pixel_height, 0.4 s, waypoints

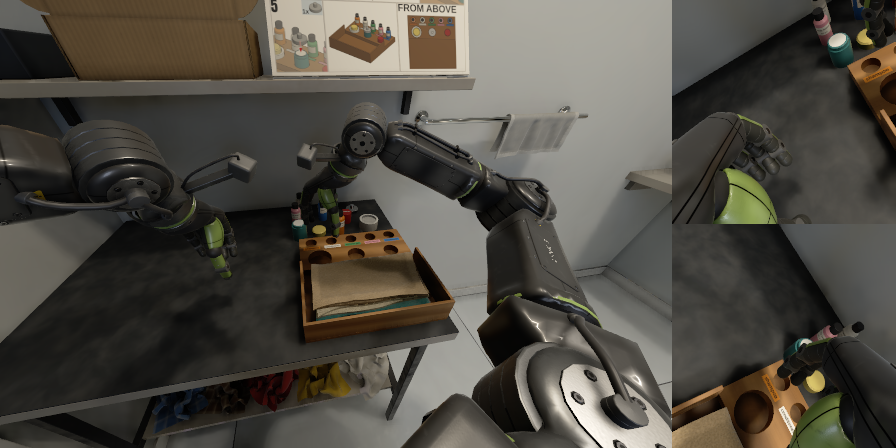R -33 290 404, 3 99 -14, -69 12 72, 74, tips 15 3 125, 24 91 126, 6 92 125, -10 40 66, -21 39 60. L -192 284 285, 14 99 -10, 32 -14 -94, 46, tips 15 -16 124, 21 -77 125, 4 -78 125, -13 -78 122, -28 -80 109. Base. Head -33 35. Camera 444, 0 58 81, 100 0 0

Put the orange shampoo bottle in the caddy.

R328217147503511500470t500514500i500481500m500480500r500500500l500500500 L227260160500500500499t500500500i500499499m500500500r500500500l500501500 B500500500 E500500
